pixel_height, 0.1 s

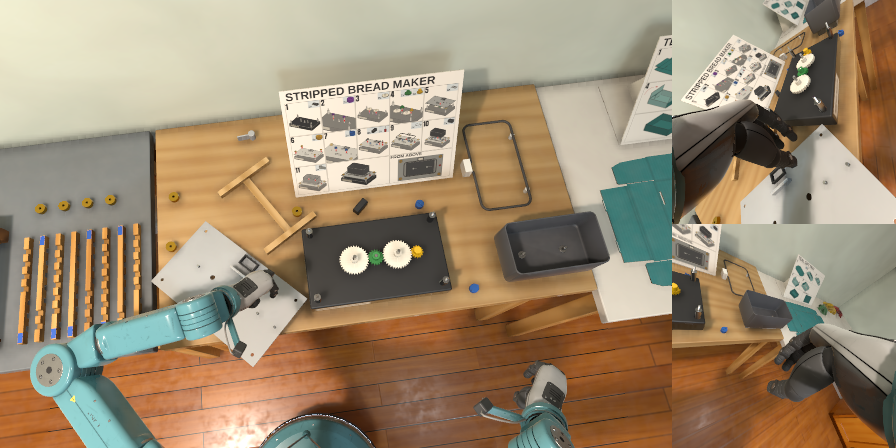R 342 932 1, 0 100 0, 68 0 73, 26, tips 15 26 125, 24 67 126, 7 67 126. L -163 1058 188, 1 100 0, -64 0 -77, 19, tips 10 -31 127, 28 -63 128, 1 -68 129. Base. Camera 1195, 0 95 32, 100 0 0

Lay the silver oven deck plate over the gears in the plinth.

R525385263500500500501t500501500m500500500 L254293129499500499577t499556490i497444490m502451491 B500500500
